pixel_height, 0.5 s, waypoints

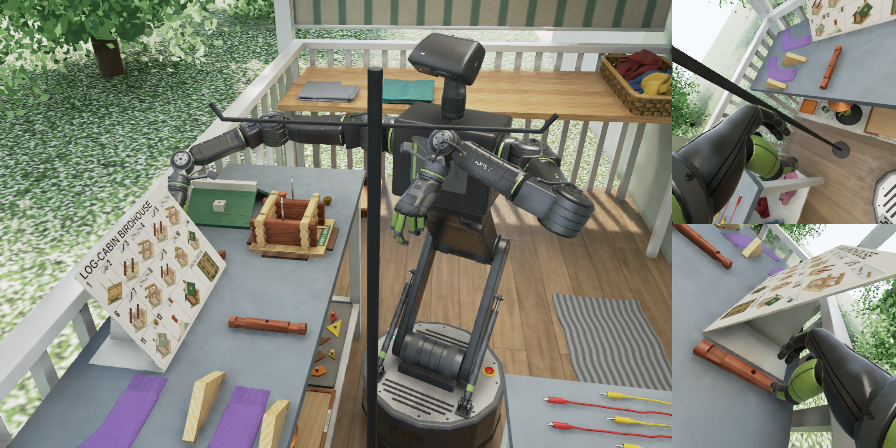R -485 870 1352, -2 99 -15, -17 -15 -97, 37, tips 15 21 124, 23 73 126, 6 73 125, -10 40 66, -21 39 59. L 154 703 1078, 5 100 -4, 74 -1 67, 36, tips 15 -22 125, 23 -72 125, 6 -73 126, -10 -40 66, -22 -39 59. Base. Camera 942, -1 53 85, 100 3 0

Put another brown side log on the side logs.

R179249024500499501501t500500500r500500500l500500499 Lt500500500r500500500l500500500 B500500500
